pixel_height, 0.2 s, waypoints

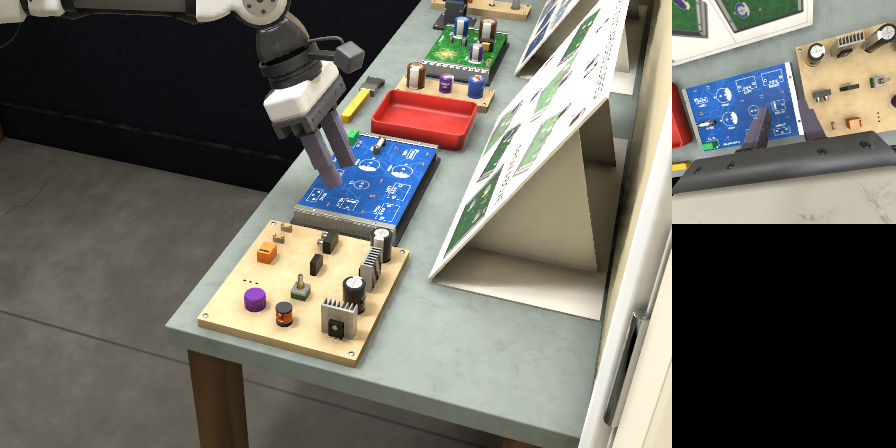R 5 527 859, 39 91 -14, -35 1 -94, 39. Base. Camera 612, 0 58 81, 100 -1 0

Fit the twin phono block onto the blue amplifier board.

R330215055499500500500 B500500500
